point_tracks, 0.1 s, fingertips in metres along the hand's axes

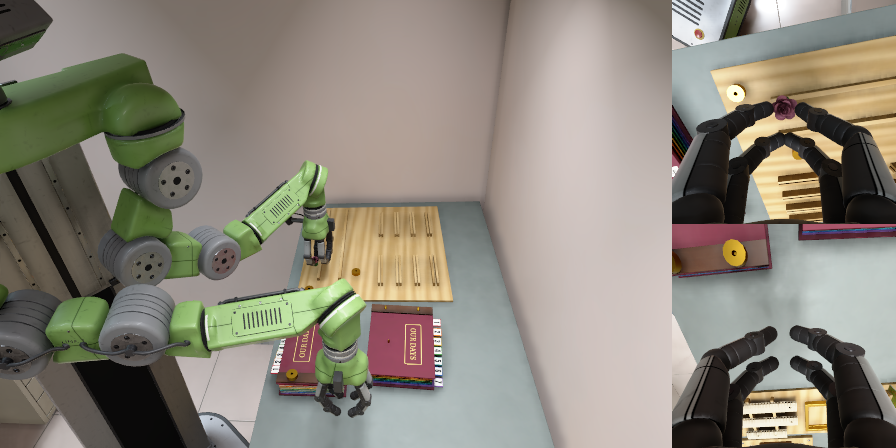R 18 338 899, 7 81 58, 99 3 -16, 12, tips 18 -14 146, 18 14 147, -18 14 146, -18 -14 146. L -42 94 1311, 8 82 57, 27 -57 77, 21, tips 18 18 146, 18 -19 146, -18 -4 146, -18 7 146. Base. Camera 904, -7 -82 -57
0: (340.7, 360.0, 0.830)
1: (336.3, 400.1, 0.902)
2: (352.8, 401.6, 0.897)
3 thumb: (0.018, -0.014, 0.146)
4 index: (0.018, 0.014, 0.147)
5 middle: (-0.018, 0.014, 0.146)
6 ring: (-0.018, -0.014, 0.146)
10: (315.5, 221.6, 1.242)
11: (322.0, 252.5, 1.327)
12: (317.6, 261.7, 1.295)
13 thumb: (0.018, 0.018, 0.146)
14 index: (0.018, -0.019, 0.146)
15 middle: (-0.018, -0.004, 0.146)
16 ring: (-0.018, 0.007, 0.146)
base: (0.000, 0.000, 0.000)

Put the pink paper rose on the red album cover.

0: (340.7, 360.0, 0.830)
1: (336.2, 400.2, 0.902)
2: (353.0, 401.6, 0.897)
4 index: (0.018, 0.014, 0.146)
10: (322.2, 222.5, 1.212)
11: (326.7, 255.6, 1.291)
12: (325.7, 261.8, 1.270)
13 thumb: (0.018, 0.009, 0.143)
14 index: (0.018, -0.005, 0.141)
15 middle: (-0.018, 0.007, 0.140)
16 ring: (-0.018, -0.005, 0.141)
